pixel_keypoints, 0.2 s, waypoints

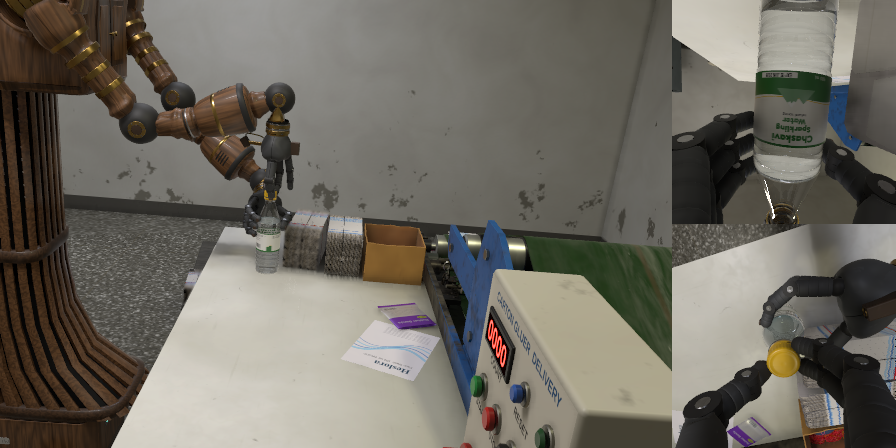R -158 -84 1594, -9 94 32, 18 -30 94, 23, tips 0 -20 145, 23 16 146, 0 20 146, -23 78 145. L -177 2 1626, 15 53 -83, 98 2 19, 53, tips 0 40 144, 23 -33 146, 0 -31 147, -23 -25 147. Camera 662, 8 -94 -32

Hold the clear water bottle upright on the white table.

R439381498433452504440449493t500508497i500495498m500492497r500500500 L429465500442500499420500501t500474494i500514498m500515497r500515496
